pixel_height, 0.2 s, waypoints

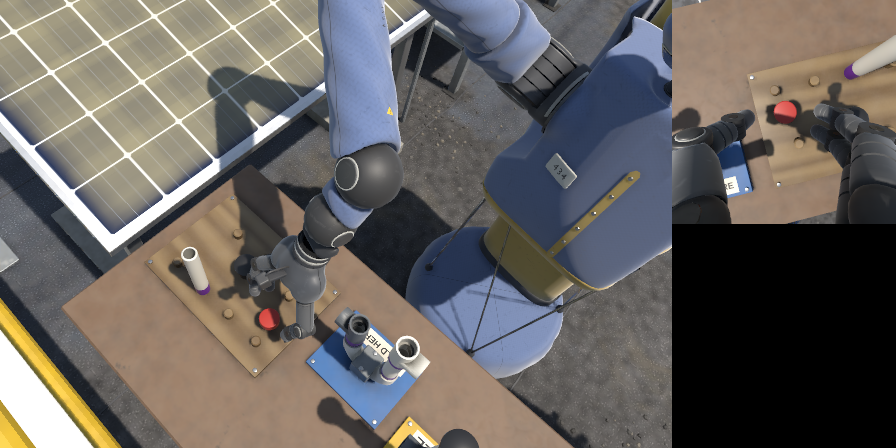R -36 865 300, -30 94 -18, -49 1 87, 77, tips 0 -50 176, 15 49 178, -15 49 178. Base. Camera 939, 7 87 48, 100 -8 0

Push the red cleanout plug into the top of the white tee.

R273311059500492499483t500512500i500488500m500488500 B500500500
